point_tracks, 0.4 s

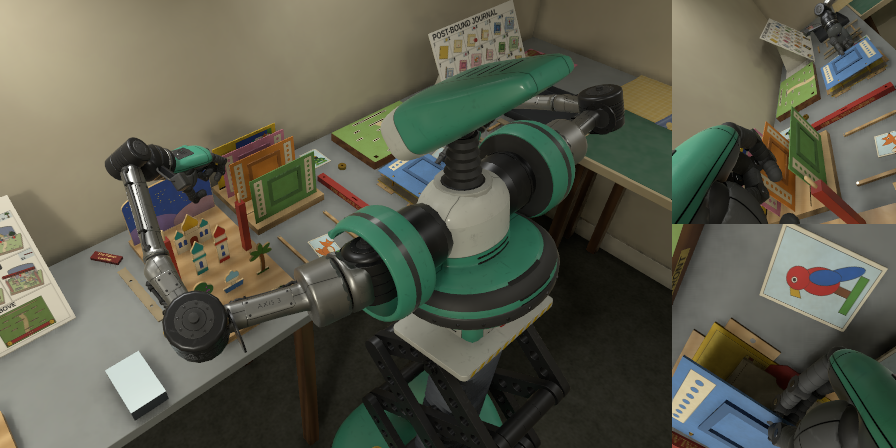R 291 -174 1555, -77 55 -33, 15 65 74, 0, tips 14 41 124, 22 52 126, 6 52 125, -10 43 56, -22 42 51. L -261 -75 1150, 16 56 82, -56 73 -39, 17, tips 17 -24 107, 17 -69 108, 6 -43 74, -10 -41 66, -21 -39 60. Base. Camera 992, 0 -73 -68
0: (467.1, 140.2, 1.595)
1: (437.9, 158.8, 1.548)
2: (438.0, 164.1, 1.562)
3: (0.014, 0.041, 0.124)
4: (0.022, 0.052, 0.126)
5: (0.006, 0.052, 0.125)
6: (-0.010, 0.043, 0.056)
7: (-0.022, 0.042, 0.051)
10: (189.1, 149.2, 1.052)
11: (204.7, 193.7, 1.143)
12: (216.2, 181.2, 1.157)
13: (0.017, -0.024, 0.107)
14: (0.017, -0.069, 0.108)
15: (0.006, -0.043, 0.074)
16: (-0.010, -0.041, 0.066)
17: (-0.021, -0.039, 0.060)
base: (0.000, 0.000, 0.000)

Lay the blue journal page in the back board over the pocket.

0: (466.2, 141.2, 1.594)
1: (436.9, 162.9, 1.555)
2: (437.4, 167.8, 1.571)
3: (0.020, 0.077, 0.103)
4: (0.019, 0.030, 0.115)
5: (0.005, 0.034, 0.115)
10: (189.0, 149.3, 1.052)
11: (204.6, 193.8, 1.143)
12: (216.2, 181.2, 1.157)
15: (0.006, -0.043, 0.073)
